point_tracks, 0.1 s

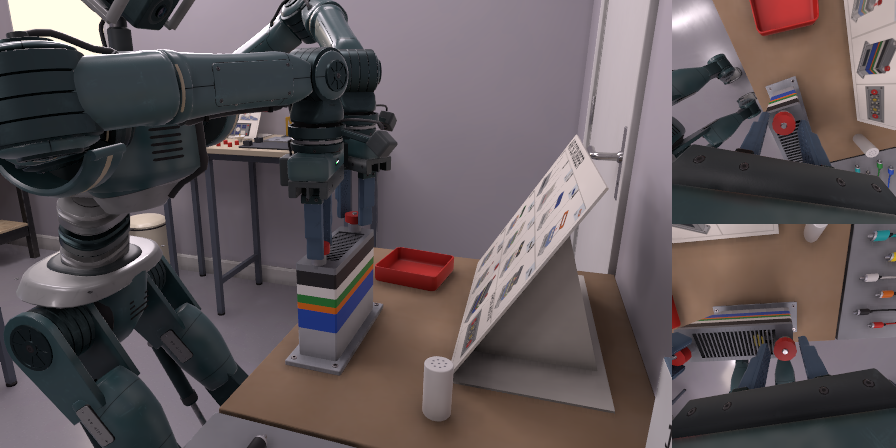R -21 25 672, 1 95 30, -19 30 -94, 40. L 28 -16 801, 1 95 30, 60 24 -76, 41. Base. Camera 393, -1 -95 -30
0: (316.4, 149.4, 0.637)
1: (323.5, 234.7, 0.701)
2: (313.5, 250.1, 0.644)
10: (353.4, 133.8, 0.764)
11: (366.1, 216.8, 0.778)
12: (341.1, 208.0, 0.824)
base: (0.000, 0.000, 0.000)

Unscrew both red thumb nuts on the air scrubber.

0: (316.8, 149.4, 0.637)
1: (333.7, 235.9, 0.696)
2: (303.4, 248.8, 0.650)
10: (353.1, 133.8, 0.764)
11: (357.6, 218.1, 0.772)
12: (349.1, 206.8, 0.830)
